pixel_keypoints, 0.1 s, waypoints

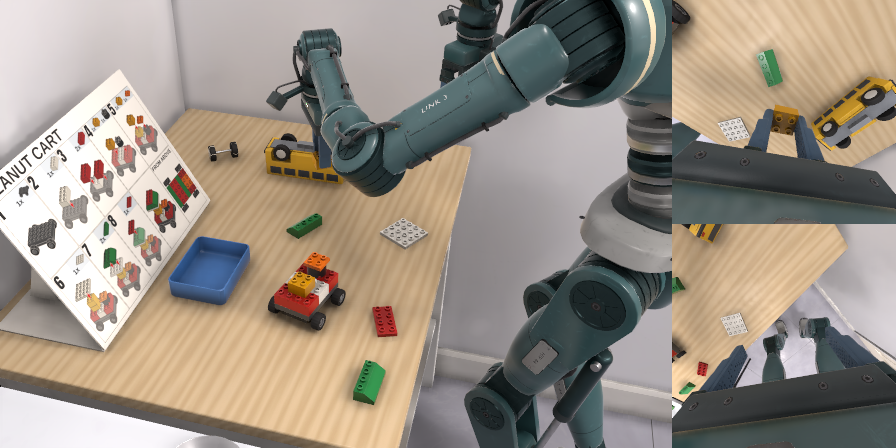R 239 -221 1363, -1 81 59, 73 -40 55, 110. L -26 -125 1373, 1 81 59, -26 -57 78, 30. Base. Camera 840, 1 -81 -59

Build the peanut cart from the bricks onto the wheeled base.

R637225500606335500651302500 L485308500483389497489404504 B512482570
